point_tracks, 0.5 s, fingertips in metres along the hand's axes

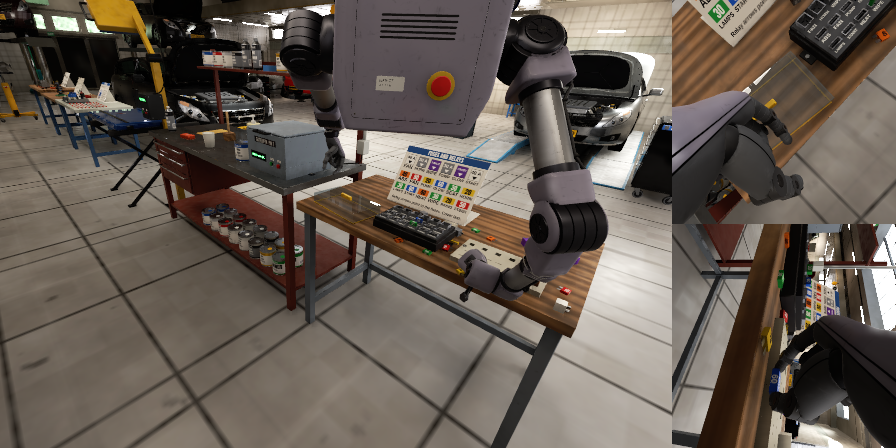R 472 161 1039, 69 37 63, -37 -57 74, 11, tips 13 29 123, 22 66 125, 5 44 64, -12 41 57, -27 39 52. L -28 -239 1371, -44 90 1, -70 -34 -63, 24, tips 15 -20 124, 23 -73 125, 5 -44 74, -11 -40 66, -27 -38 59. Base. Camera 631, 4 -89 -46
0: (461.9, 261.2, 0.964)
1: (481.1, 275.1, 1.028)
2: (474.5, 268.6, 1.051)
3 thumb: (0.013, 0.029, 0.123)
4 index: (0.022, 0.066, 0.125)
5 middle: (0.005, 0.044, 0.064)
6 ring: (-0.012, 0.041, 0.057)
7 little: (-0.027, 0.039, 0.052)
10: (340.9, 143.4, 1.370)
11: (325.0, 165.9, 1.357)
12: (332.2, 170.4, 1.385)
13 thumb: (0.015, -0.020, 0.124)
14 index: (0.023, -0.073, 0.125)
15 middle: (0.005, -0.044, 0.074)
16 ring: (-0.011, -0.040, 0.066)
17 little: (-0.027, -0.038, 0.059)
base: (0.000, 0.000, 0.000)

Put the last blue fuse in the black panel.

0: (454.0, 222.8, 1.091)
1: (476.0, 242.3, 1.125)
2: (475.1, 238.3, 1.139)
3 thumb: (0.018, 0.051, 0.116)
4 index: (0.020, 0.044, 0.116)
5 middle: (0.005, 0.045, 0.063)
6 ring: (-0.012, 0.043, 0.056)
7 little: (-0.027, 0.040, 0.051)
10: (340.8, 143.3, 1.370)
11: (324.9, 165.8, 1.358)
12: (332.1, 170.3, 1.385)
13 thumb: (0.014, -0.019, 0.124)
15 middle: (0.005, -0.044, 0.075)
16 ring: (-0.011, -0.040, 0.067)
